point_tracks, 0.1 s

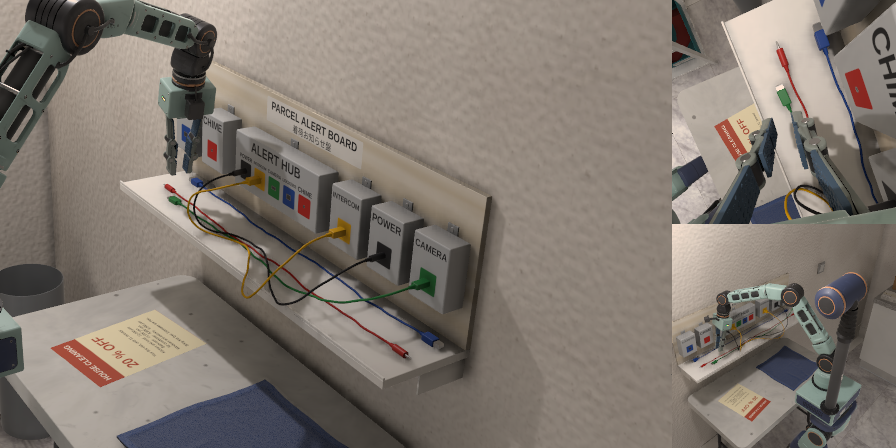R -314 -123 2013, -18 81 56, 86 -15 49, 22. Base. Camera 835, 7 -91 -41
0: (184.4, 109.6, 1.946)
1: (169.2, 163.0, 2.003)
2: (188.6, 160.5, 2.023)
base: (0.000, 0.000, 0.000)

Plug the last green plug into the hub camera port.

0: (183.6, 121.6, 1.961)
1: (168.5, 174.1, 2.018)
2: (187.8, 171.5, 2.038)
